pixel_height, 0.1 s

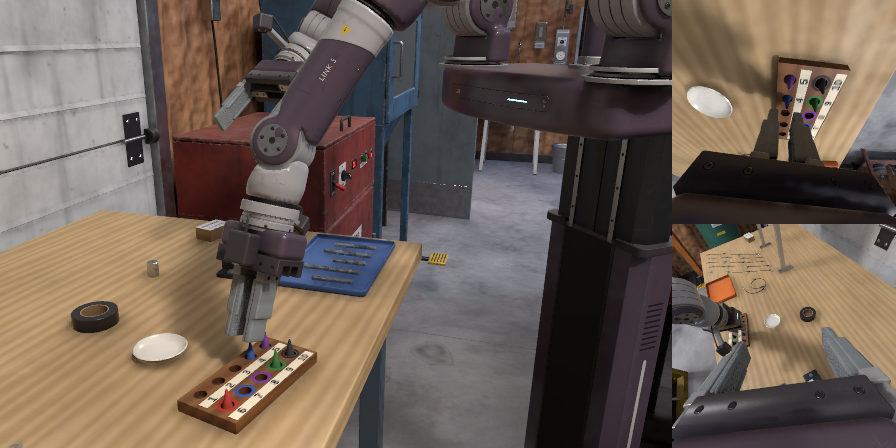R -135 127 882, -48 56 -67, -81 0 58, 94. L -107 334 617, -20 93 -29, 83 0 -56, 18. Camera 390, 0 31 95, 100 0 0

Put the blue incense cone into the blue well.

L245330052
